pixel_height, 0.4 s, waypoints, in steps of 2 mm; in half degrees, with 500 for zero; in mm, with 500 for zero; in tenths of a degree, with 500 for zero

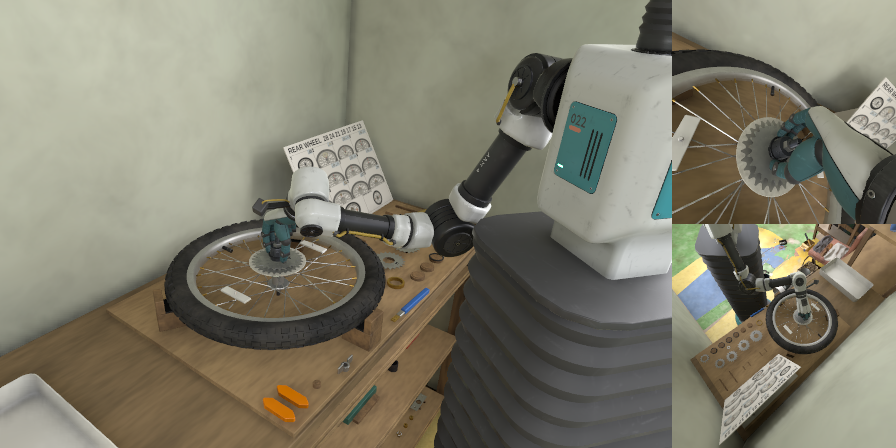R -111 556 949, -1 100 0, -57 -1 82, 38, tips 16 21 124, 24 73 126, 7 74 126, -10 43 56, -22 42 51. Base. Camera 1477, 2 45 89, 100 -4 0

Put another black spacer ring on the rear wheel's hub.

R277251460500500499515t499492500i500508499m500507499r500499504l500498504 B500499500
